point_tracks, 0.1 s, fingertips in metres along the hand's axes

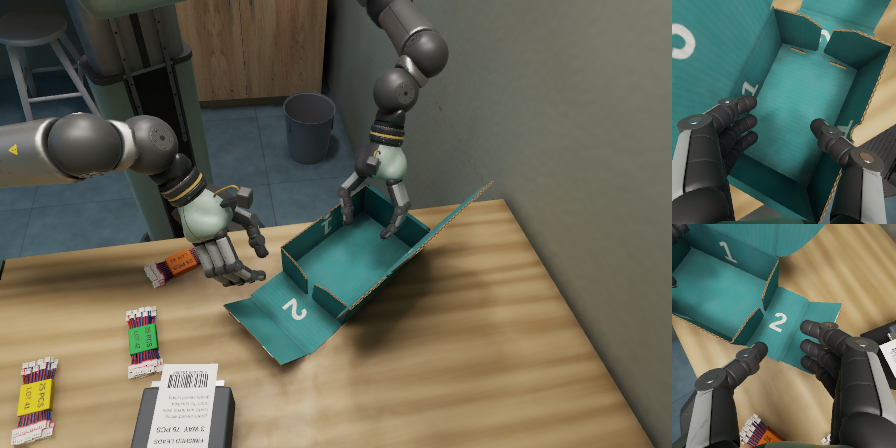R -131 60 699, 50 70 50, -25 67 -70, 36, tips 0 -27 145, 23 26 146, 0 26 146, -23 26 147. L 60 -2 811, -18 94 28, -92 -26 29, 59, tips 0 39 145, 23 -37 146, 0 -38 147, -23 -38 147. Base. Camera 1515, 9 -63 -77
0: (202.4, 206.3, 0.639)
1: (258.6, 248.5, 0.718)
2: (245.3, 274.3, 0.680)
3 thumb: (0.000, -0.027, 0.145)
4 index: (0.023, 0.026, 0.146)
5 middle: (0.000, 0.026, 0.146)
6 ring: (-0.023, 0.026, 0.147)
10: (381.2, 157.2, 0.777)
11: (347.7, 216.2, 0.822)
12: (388.5, 227.3, 0.799)
13 thumb: (0.000, 0.039, 0.145)
14 index: (0.023, -0.037, 0.146)
15 middle: (0.000, -0.038, 0.147)
16 ring: (-0.023, -0.038, 0.147)
base: (0.000, 0.000, 0.000)

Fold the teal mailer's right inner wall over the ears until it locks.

0: (185.5, 208.5, 0.650)
1: (243.6, 254.8, 0.720)
2: (224.1, 279.6, 0.682)
3 thumb: (0.000, -0.028, 0.145)
10: (384.8, 164.6, 0.777)
11: (346.3, 219.4, 0.826)
12: (384.7, 235.4, 0.796)
14 index: (0.023, -0.038, 0.146)
16 ring: (-0.023, -0.037, 0.147)
